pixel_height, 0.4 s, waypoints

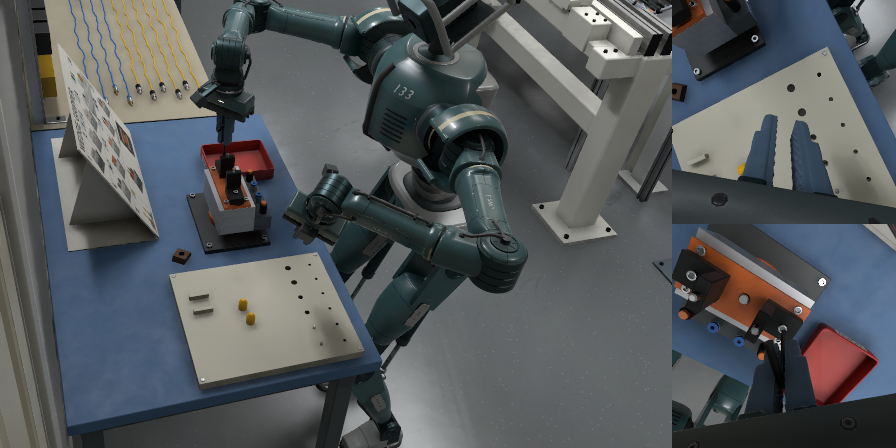R -115 975 1391, 0 100 0, -91 0 42, 5. L 70 999 1123, -16 88 45, 91 31 -27, 14. Base. Camera 1155, 9 65 76, 99 -13 0

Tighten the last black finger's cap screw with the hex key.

R224139175500500500495 L302234156500500500500 B500500500
